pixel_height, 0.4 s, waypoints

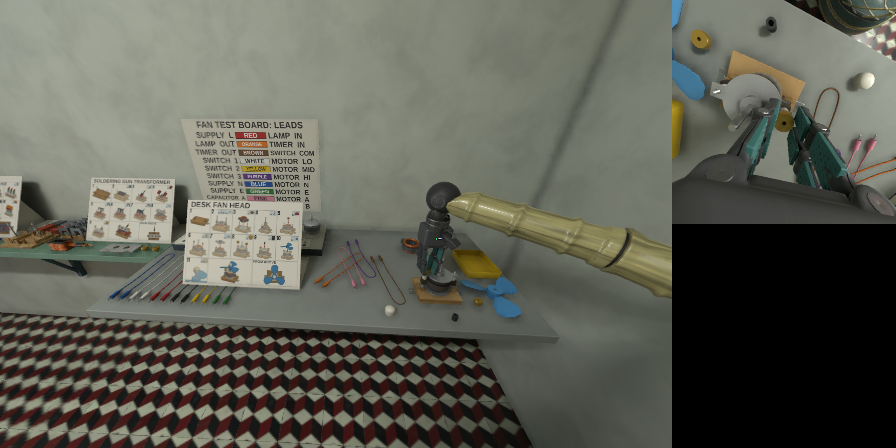R 292 446 577, 0 100 0, -100 0 -4, 22. Base. Camera 556, 0 46 89, 100 0 0

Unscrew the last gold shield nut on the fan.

R426265110500445500491 B500500500
